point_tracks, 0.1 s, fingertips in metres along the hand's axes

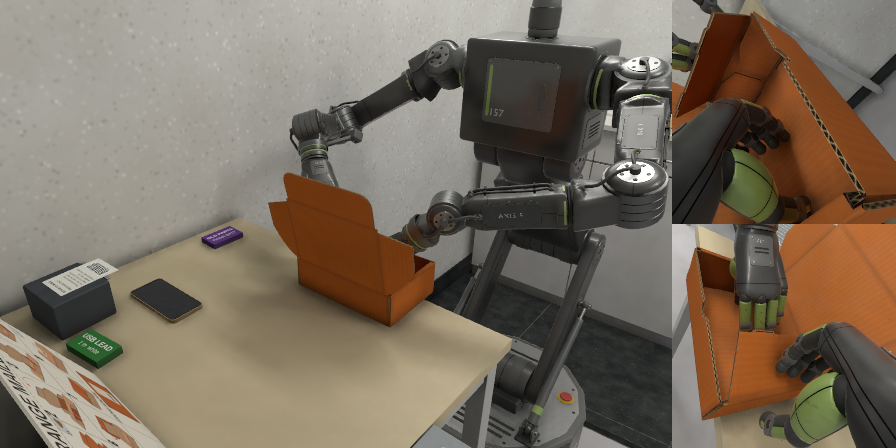R -15 -2 1125, 4 95 32, 20 30 -93, 44, tips 15 17 125, 21 74 125, 4 77 126, -12 78 122, -27 80 109. L 86 132 1044, -23 95 22, 73 31 -60, 59, tips 15 -10 124, 21 -83 125, 4 -84 126, -12 -85 122, -27 -86 109. Base. Camera 1402, -2 -90 -44
0: (325.4, 167.5, 1.087)
1: (325.5, 217.8, 1.155)
2: (331.0, 226.7, 1.096)
3 thumb: (0.015, 0.017, 0.125)
4 index: (0.021, 0.074, 0.125)
5 middle: (0.004, 0.077, 0.126)
6 ring: (-0.012, 0.078, 0.122)
7 little: (-0.027, 0.080, 0.109)
10: (392.9, 232.0, 1.017)
11: (393.8, 296.7, 1.020)
12: (362.8, 281.3, 1.068)
13 thumb: (0.015, -0.010, 0.124)
14 index: (0.021, -0.083, 0.125)
15 middle: (0.004, -0.084, 0.126)
16 ring: (-0.012, -0.085, 0.122)
17 little: (-0.027, -0.086, 0.109)
base: (0.000, 0.000, 0.000)

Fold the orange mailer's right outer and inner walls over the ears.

0: (327.2, 172.9, 1.078)
1: (325.4, 222.3, 1.150)
2: (336.1, 232.7, 1.088)
3 thumb: (0.015, 0.016, 0.125)
4 index: (0.022, 0.086, 0.126)
10: (394.6, 237.9, 1.022)
11: (396.0, 302.2, 1.025)
12: (365.1, 286.6, 1.073)
13 thumb: (0.023, -0.010, 0.125)
14 index: (0.022, -0.083, 0.125)
